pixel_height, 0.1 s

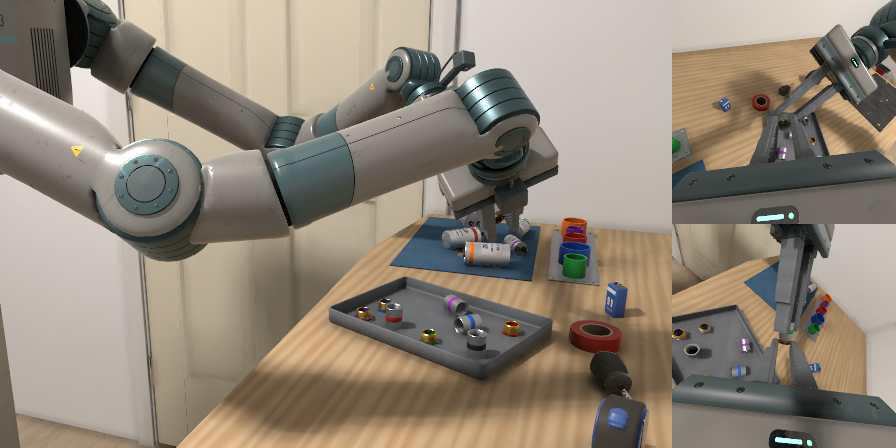R 221 234 845, 24 65 72, 91 -42 6, 21. L 207 209 876, 34 64 -69, -69 -33 -64, 22. Camera 376, 0 27 96, 100 0 0

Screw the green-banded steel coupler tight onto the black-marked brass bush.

R499224142500500500479 L484201167524546451496
